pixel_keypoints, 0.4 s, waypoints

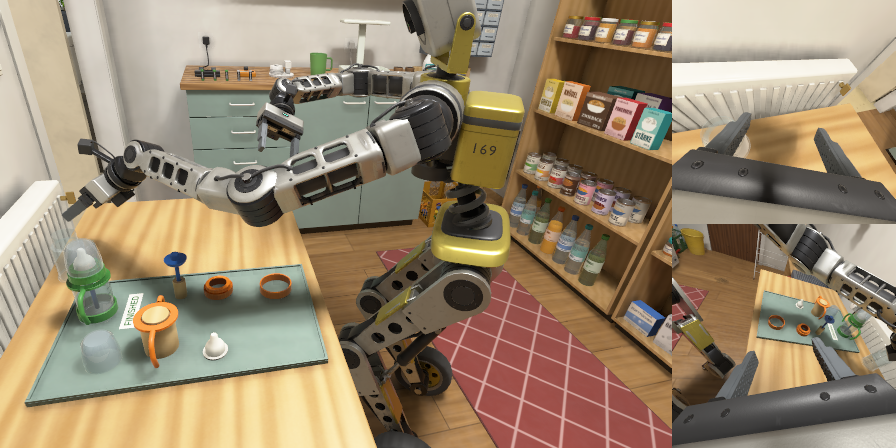R -141 -172 985, 1 86 -51, -80 -30 -51, 75. L -551 -42 896, -81 44 39, 16 -47 87, 88. Base. Camera 1279, 6 -87 -49

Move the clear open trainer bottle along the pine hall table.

R444339500458404500424381500 L291437488266466470242497480 B500500500
